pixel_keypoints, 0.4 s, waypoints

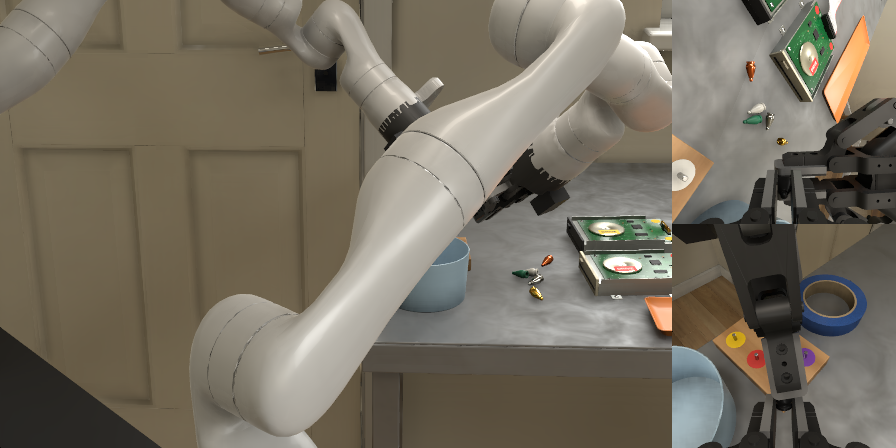R 213 -23 1524, -47 45 76, 75 -25 61, 10. L 183 -46 1549, 64 75 -19, 42 -55 -73, 9. Camera 633, -1 -93 -36

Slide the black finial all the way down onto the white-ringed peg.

R704411500640480497662468503 L573357500632442501624457499
